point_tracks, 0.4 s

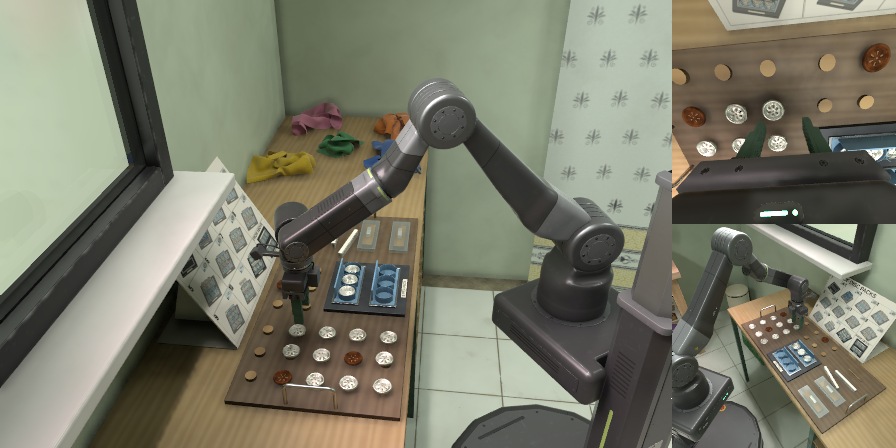R -76 189 1333, 5 84 54, 16 -54 83, 52. Base. Camera 938, -5 -84 -53
0: (296.2, 264.8, 1.268)
1: (297.3, 319.2, 1.303)
2: (304.0, 297.9, 1.362)
base: (0.000, 0.000, 0.000)

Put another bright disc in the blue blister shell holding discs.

0: (290.2, 274.8, 1.263)
1: (291.4, 329.2, 1.298)
2: (298.4, 307.5, 1.357)
